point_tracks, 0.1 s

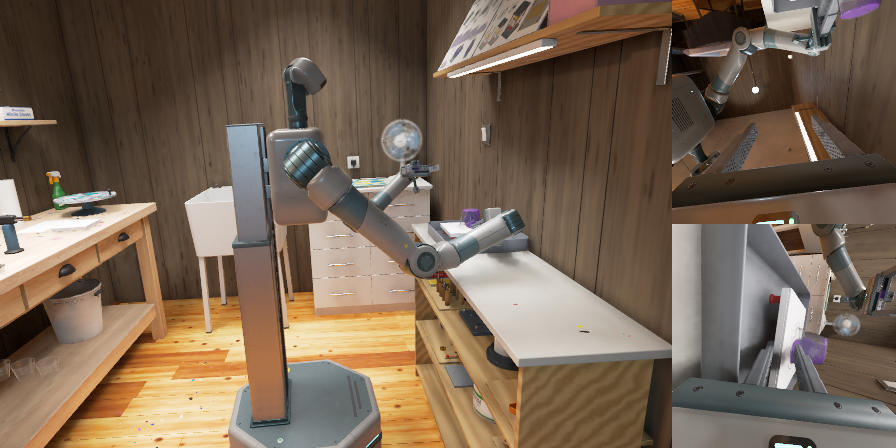R 531 30 1579, -9 13 99, -3 -99 13, 36. L 355 -223 1687, 5 5 -100, 100 -7 4, 100. Base. Camera 1303, -5 -97 -25
0: (489.5, 227.1, 1.460)
1: (475.7, 238.3, 1.575)
2: (474.6, 223.6, 1.583)
10: (415.6, 170.0, 1.807)
11: (437.3, 166.9, 1.690)
12: (408.1, 168.8, 1.685)
base: (0.000, 0.000, 0.000)

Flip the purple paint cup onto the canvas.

0: (489.5, 226.2, 1.461)
1: (476.2, 240.3, 1.572)
2: (474.6, 225.7, 1.584)
10: (415.7, 170.0, 1.807)
11: (437.3, 167.0, 1.689)
12: (408.1, 168.8, 1.684)
